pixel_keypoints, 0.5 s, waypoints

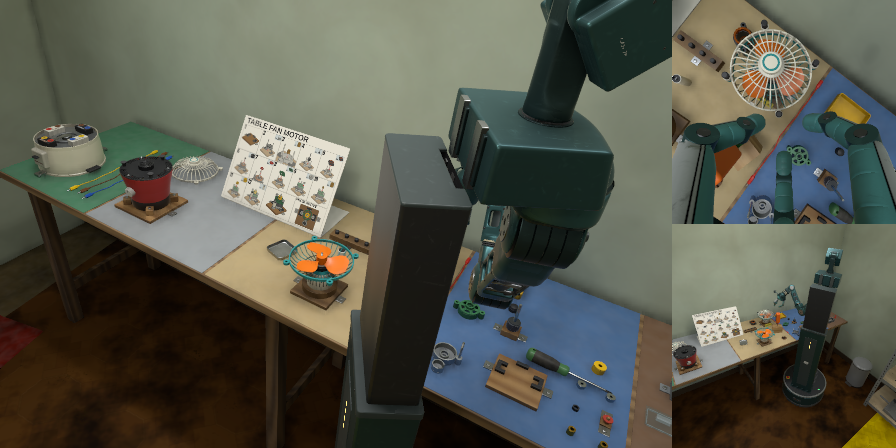R 316 -33 1307, -4 52 86, 90 39 -19, 46, tips 0 -31 152, 27 16 153, -27 15 152. Base. Camera 1747, 7 -82 -56

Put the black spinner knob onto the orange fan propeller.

R680494505657523507684540498t500499500i500500500m500500500 B500500500
